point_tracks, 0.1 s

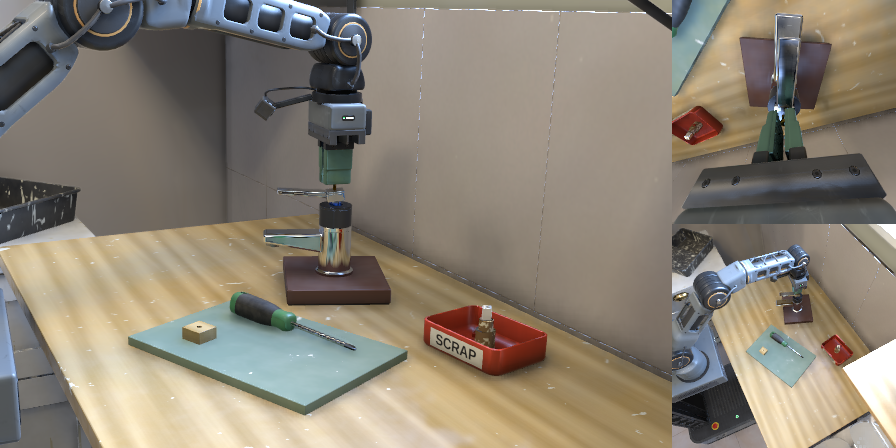R -1 -70 1187, -2 97 25, -33 -24 91, 7. Camera 1244, 2 -97 -25
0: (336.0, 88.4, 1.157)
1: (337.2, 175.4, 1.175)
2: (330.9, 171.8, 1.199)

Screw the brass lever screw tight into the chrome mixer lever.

0: (335.3, 89.2, 1.157)
1: (336.2, 176.0, 1.176)
2: (330.5, 172.8, 1.198)
